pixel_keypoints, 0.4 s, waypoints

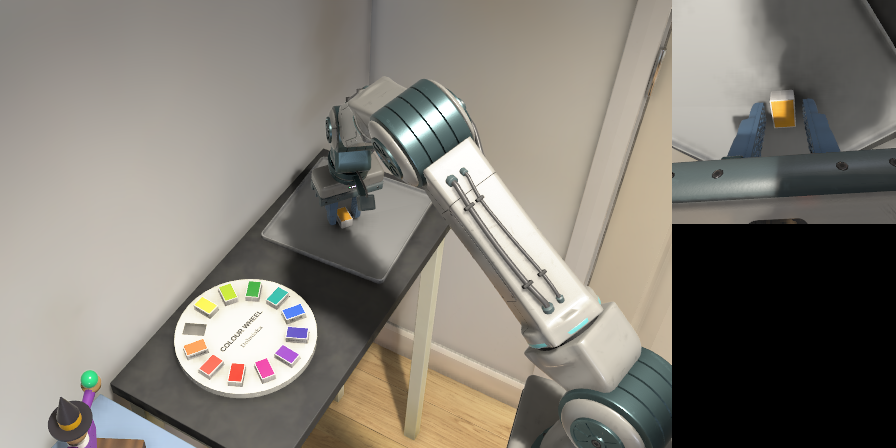R 13 -19 1497, -6 57 82, -92 28 -26, 34. Base. Camera 1086, 0 -70 -72

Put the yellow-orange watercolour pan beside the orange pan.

R511418500517478499496487502 B500500500
